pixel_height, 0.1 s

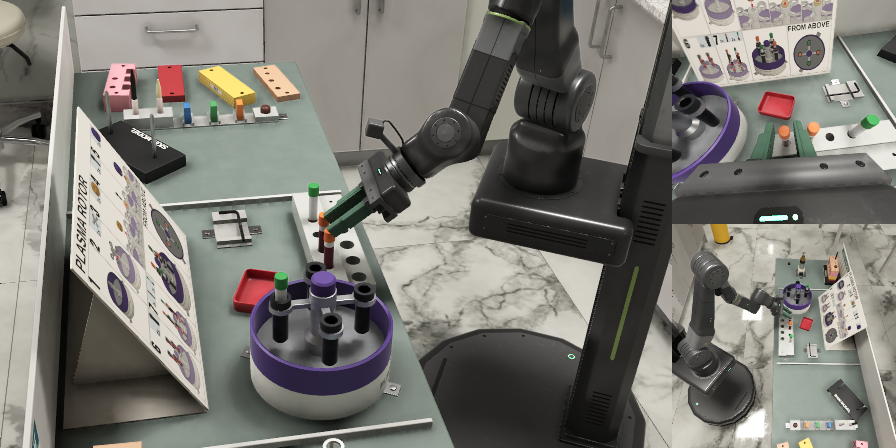R 28 806 1197, -76 64 -11, -15 0 99, 26. Base. Camera 932, 2 56 83, 100 -4 0

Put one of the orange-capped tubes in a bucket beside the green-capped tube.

R331228113500500500500 B500500500
